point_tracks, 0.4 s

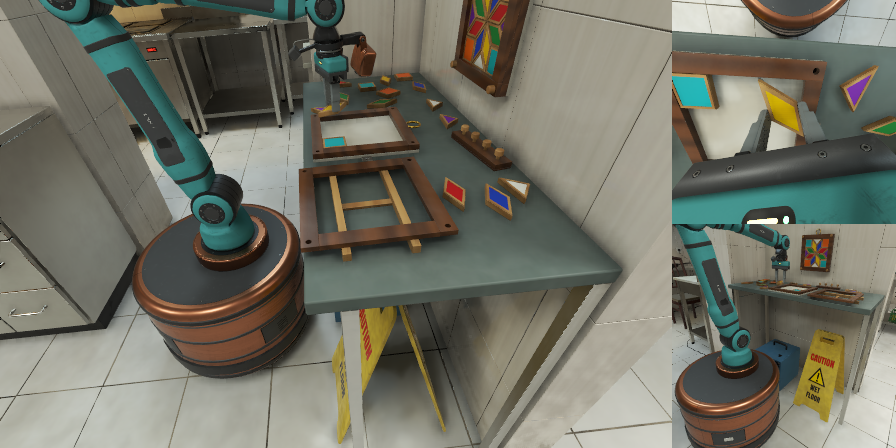R -9 -323 886, 6 77 64, -36 -58 73, 39. Camera 1232, -6 -77 -63
0: (328.2, 54.2, 0.809)
1: (335.5, 106.5, 0.864)
2: (327.7, 99.6, 0.907)

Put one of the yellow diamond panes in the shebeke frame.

0: (336.8, 66.0, 0.750)
1: (340.8, 121.2, 0.806)
2: (338.7, 113.7, 0.845)
